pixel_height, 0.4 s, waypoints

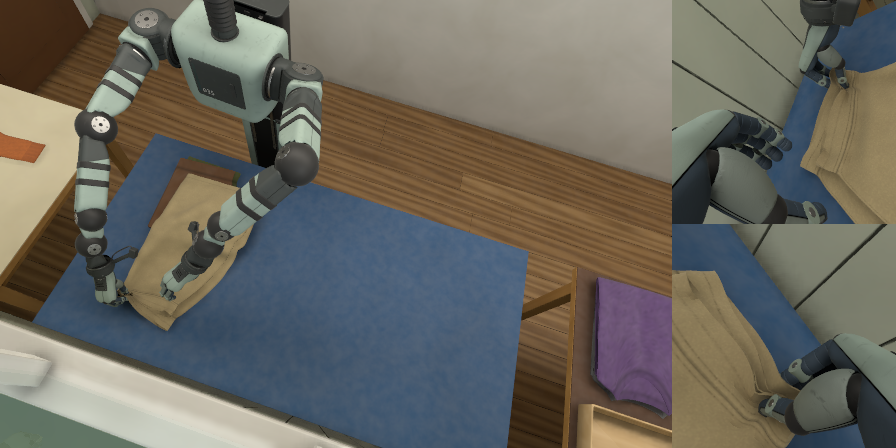R -516 1145 283, 15 99 5, -7 6 -100, 0, tips 12 32 104, 18 43 106, 3 43 106, -11 39 102. L -334 1040 295, -9 100 0, 80 7 60, 52, tips 12 -7 104, 18 -72 105, 3 -72 105, -10 -72 102. Base. Camera 1175, 7 91 42, 100 -7 0

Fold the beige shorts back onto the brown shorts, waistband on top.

R124296030500500500500t506539475i496473484m501486491r500500500 L169300097496479506501t500501500i500499500m500500500r499501501 B500500500
